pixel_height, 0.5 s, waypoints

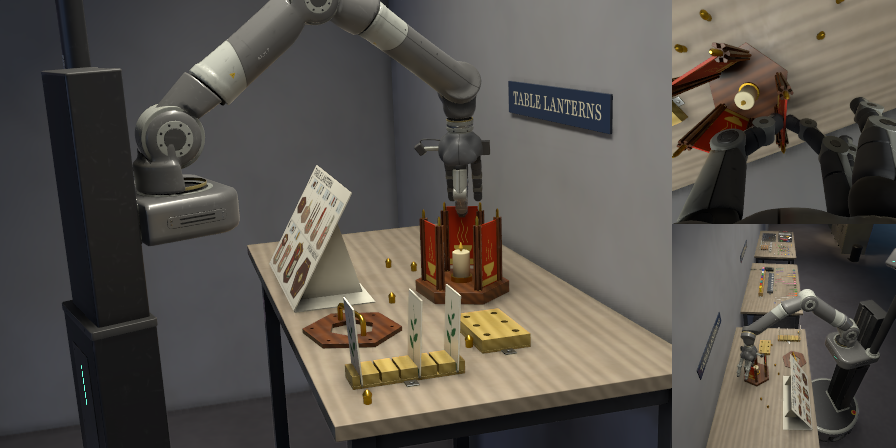R 264 429 1920, 1 100 9, 21 -10 97, 0, tips 0 -11 175, 30 95 176, 0 9 178, -30 94 177. Base. Camera 614, -1 23 97, 100 6 0

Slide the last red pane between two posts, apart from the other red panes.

R461210172500500500500t500511495m500484492r500500500 B500500500
